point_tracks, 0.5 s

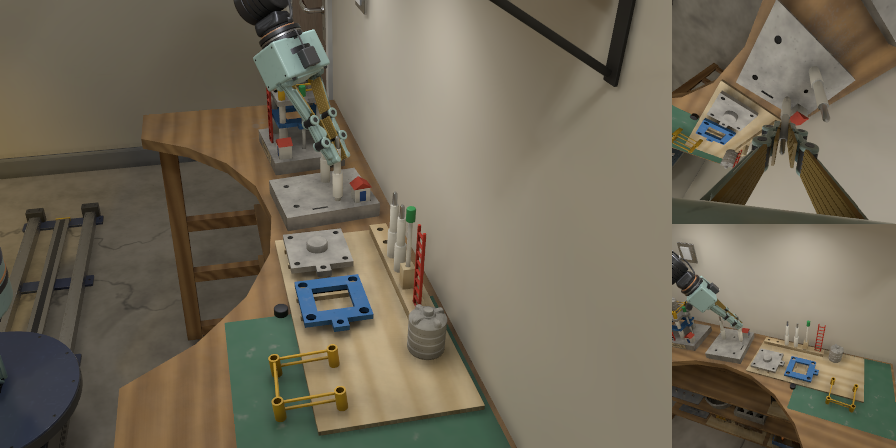R -2 -149 1436, 43 90 9, 68 -39 62, 13. Camera 772, -1 -85 -53
0: (308.4, 96.5, 1.425)
1: (328.5, 152.9, 1.426)
2: (339.6, 147.5, 1.446)

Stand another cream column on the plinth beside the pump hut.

0: (308.7, 101.5, 1.431)
1: (330.9, 156.6, 1.435)
2: (337.5, 153.4, 1.448)
